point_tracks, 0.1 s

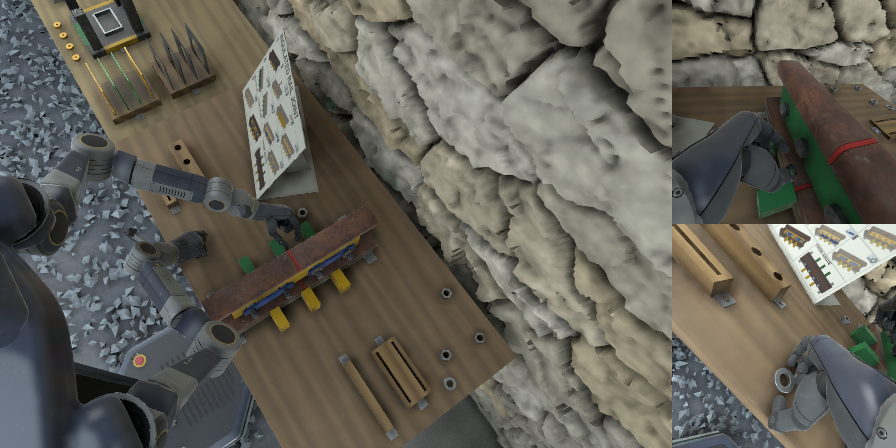R -419 84 1343, -6 40 91, 66 -67 34, 28, tips 15 17 107, 16 77 107, 6 43 74, -10 41 66, -21 39 59. L -126 45 1274, 35 83 44, -83 49 -27, 9, tips 15 -30 124, 15 -64 125, 6 -43 74, -10 -40 66, -21 -39 60. Base. Camera 1286, 7 -40 -91
0: (181.7, 236.3, 1.234)
1: (185.4, 257.6, 1.335)
2: (198.0, 246.2, 1.351)
3: (0.015, 0.017, 0.107)
4: (0.016, 0.077, 0.107)
5: (0.006, 0.043, 0.074)
6: (-0.010, 0.041, 0.066)
7: (-0.021, 0.039, 0.059)
10: (272.1, 202.6, 1.221)
11: (285.2, 241.9, 1.270)
12: (294.2, 236.7, 1.278)
13: (0.015, -0.030, 0.124)
14: (0.015, -0.064, 0.125)
15: (0.006, -0.043, 0.074)
16: (-0.010, -0.040, 0.066)
17: (-0.021, -0.039, 0.060)
base: (0.000, 0.000, 0.000)

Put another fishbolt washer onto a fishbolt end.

0: (182.3, 237.3, 1.238)
1: (187.0, 257.5, 1.341)
2: (197.4, 248.1, 1.355)
3: (0.016, 0.023, 0.107)
4: (0.016, 0.072, 0.108)
7: (-0.021, 0.040, 0.058)
10: (272.1, 202.4, 1.221)
11: (285.2, 241.8, 1.270)
12: (294.2, 236.6, 1.278)
13: (0.015, -0.030, 0.125)
15: (0.006, -0.043, 0.075)
16: (-0.010, -0.040, 0.067)
17: (-0.021, -0.038, 0.059)
